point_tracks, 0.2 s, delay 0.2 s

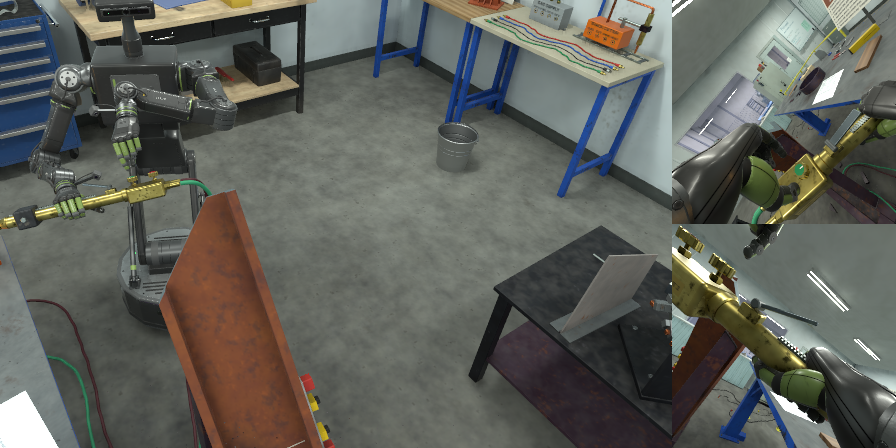R -752 -1 1625, 40 91 -14, 29 -27 -92, 0, tips 76 58 100, 20 33 82, 6 28 75, -8 25 73, -19 26 74. L -615 -178 1632, 20 93 31, -4 -30 95, 25, tips 15 -19 124, 15 -75 125, 6 -43 74, -10 -41 66, -22 -39 59. Base. Camera 2141, 6 -76 -65
0: (68.9, 186.5, 1.642)
1: (82.7, 223.6, 1.634)
2: (81.8, 221.7, 1.616)
3: (0.076, 0.058, 0.100)
4: (0.020, 0.033, 0.082)
5: (0.006, 0.028, 0.075)
6: (-0.008, 0.025, 0.073)
7: (-0.019, 0.026, 0.074)
10: (116.1, 123.8, 1.595)
11: (131.3, 161.9, 1.653)
12: (126.5, 165.0, 1.611)
13: (0.015, -0.019, 0.124)
14: (0.015, -0.075, 0.125)
15: (0.006, -0.043, 0.074)
16: (-0.010, -0.041, 0.066)
17: (-0.022, -0.039, 0.059)
base: (0.000, 0.000, 0.000)

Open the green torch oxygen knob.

0: (67.7, 185.0, 1.638)
1: (82.6, 222.0, 1.633)
2: (81.5, 220.3, 1.614)
3: (0.068, 0.079, 0.089)
4: (0.020, 0.031, 0.080)
5: (0.006, 0.029, 0.071)
6: (-0.008, 0.025, 0.070)
7: (-0.016, 0.025, 0.068)
10: (116.4, 125.0, 1.597)
11: (131.6, 163.1, 1.655)
12: (126.8, 166.1, 1.613)
